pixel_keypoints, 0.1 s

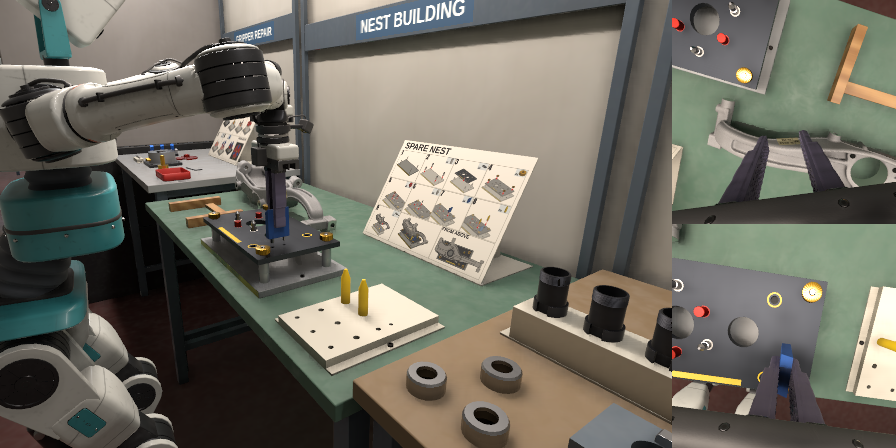R -127 -8 914, 0 95 30, 55 25 -79, 13. L -192 -191 1296, 0 95 30, -85 -16 50, 44. Base. Camera 384, 0 -95 -30

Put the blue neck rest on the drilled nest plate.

R438412501439493495443497507 L435346500 B500500500
